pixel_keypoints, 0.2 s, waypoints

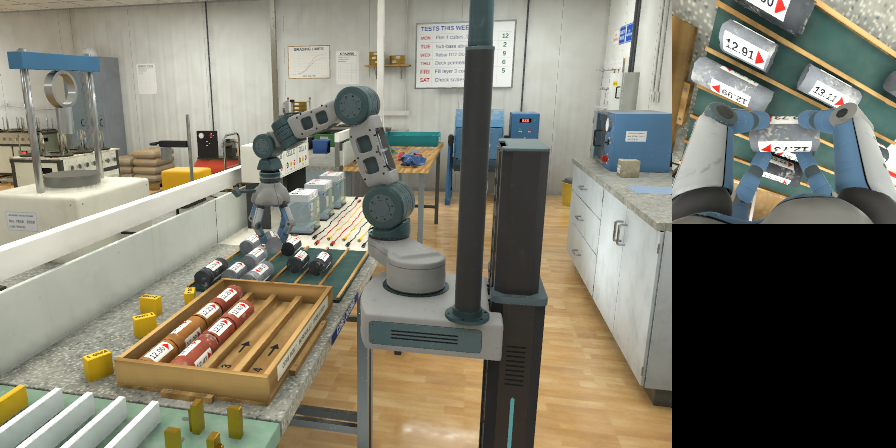R -185 34 1614, 1 97 24, 53 -21 82, 55, tips 0 -37 155, 37 0 156, 0 37 157, -38 0 156. Base. Camera 537, -1 -97 -24

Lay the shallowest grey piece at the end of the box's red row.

R431458475430525476437516474t500523491i463500481m500462481r538500480 B500500500
